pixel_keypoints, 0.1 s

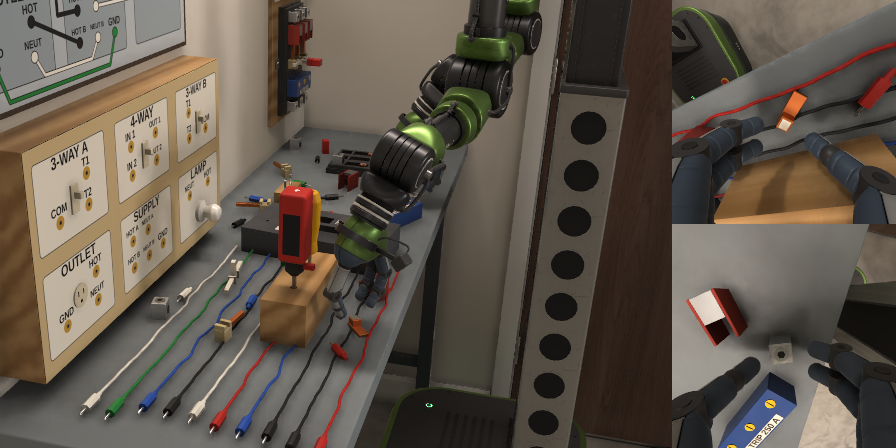R 168 -87 1789, -1 93 38, 100 0 3, 43, tips 0 -31 145, 12 30 147, -12 29 147. L 27 119 1295, -8 83 55, -70 34 -63, 37, tips 0 28 146, 12 -27 147, -12 -27 147. Base. Camera 1492, 4 -93 -38

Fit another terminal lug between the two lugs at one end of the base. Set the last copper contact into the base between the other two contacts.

R580357500564439501590439500t500502500i500498500m500498500 L524520501505627502528607500t500497500i500503500m500502500 B500500500
